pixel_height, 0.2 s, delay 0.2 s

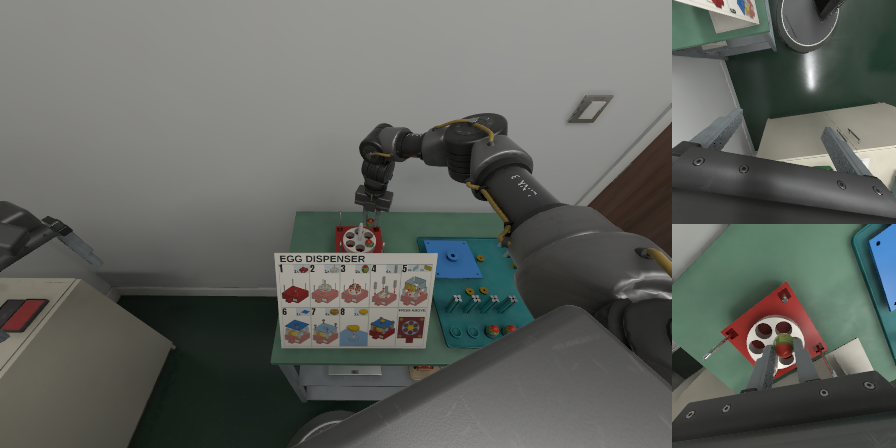R 120 602 587, 0 100 0, 93 -1 -38, 27. L -402 316 166, 0 100 0, -39 0 -92, 110. Base. Camera 776, 0 73 69, 100 0 0

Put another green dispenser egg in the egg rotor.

R369224148501500500495 L048291461 B500500500
